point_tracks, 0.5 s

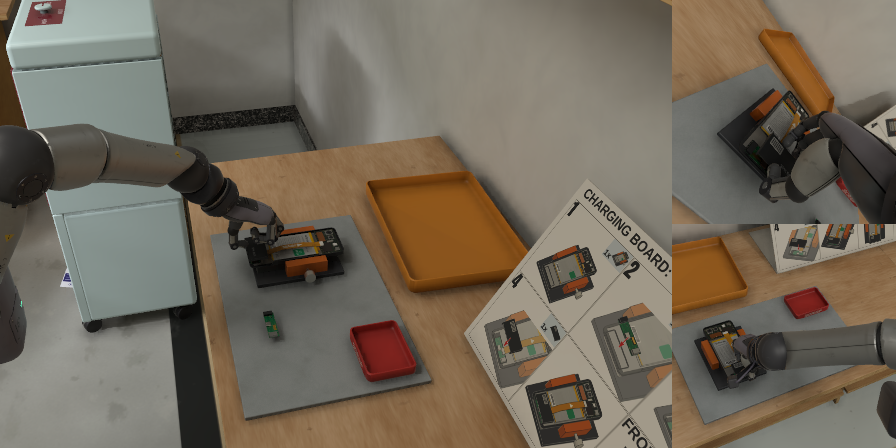R -133 38 1149, 1 81 58, 96 -16 21, 16, tips 14 18 91, 14 56 91, 5 36 59, -8 34 53. Base. Camera 1574, 1 -81 -58
0: (250.7, 185.7, 1.079)
1: (246.2, 247.4, 1.145)
2: (267.2, 243.7, 1.153)
3: (0.014, 0.018, 0.091)
4: (0.014, 0.056, 0.091)
5: (0.005, 0.036, 0.059)
6: (-0.008, 0.034, 0.053)
base: (0.000, 0.000, 0.000)

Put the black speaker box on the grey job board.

0: (247.2, 214.0, 1.019)
1: (241.0, 278.1, 1.083)
2: (263.3, 275.1, 1.090)
3: (0.014, 0.018, 0.090)
4: (0.014, 0.056, 0.092)
5: (0.005, 0.036, 0.060)
